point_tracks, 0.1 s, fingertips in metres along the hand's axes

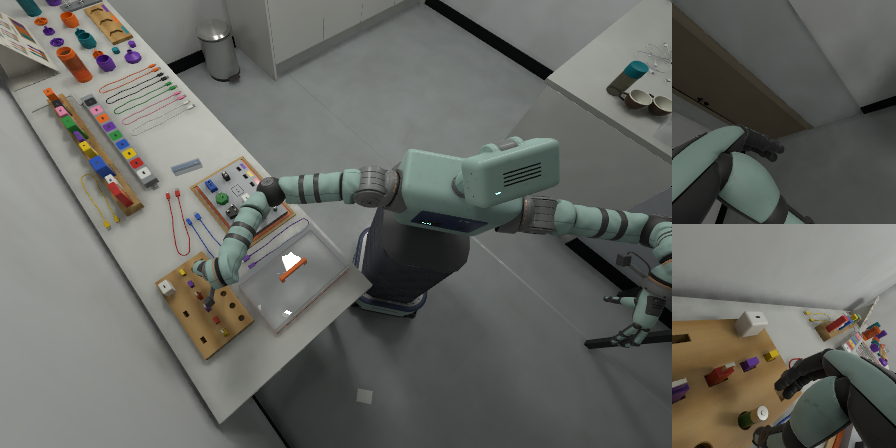R -388 162 941, -6 43 90, -88 -45 15, 40, tips 13 13 105, 20 66 106, 6 66 106. L 655 227 727, -6 44 90, 18 -88 44, 81, tips 13 10 103, 18 -89 104, 3 -90 105. Base. Camera 1019, 6 -44 -90
0: (195.1, 263.4, 0.833)
1: (216.6, 280.4, 0.937)
2: (200.7, 271.0, 0.946)
3 thumb: (0.013, 0.013, 0.105)
4 index: (0.020, 0.066, 0.106)
5 middle: (0.006, 0.066, 0.106)
10: (663.2, 309.4, 0.619)
11: (607.0, 297.8, 0.749)
12: (616.2, 341.1, 0.705)
13 thumb: (0.013, 0.010, 0.103)
14 index: (0.018, -0.089, 0.104)
15 middle: (0.003, -0.090, 0.105)
base: (0.000, 0.000, 0.000)

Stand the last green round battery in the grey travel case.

0: (194.8, 263.9, 0.837)
1: (216.0, 280.7, 0.940)
2: (201.2, 272.1, 0.950)
3 thumb: (0.013, 0.016, 0.105)
4 index: (0.020, 0.063, 0.106)
5 middle: (0.006, 0.063, 0.106)
10: (663.2, 309.4, 0.619)
11: (606.9, 297.8, 0.749)
12: (616.2, 341.0, 0.705)
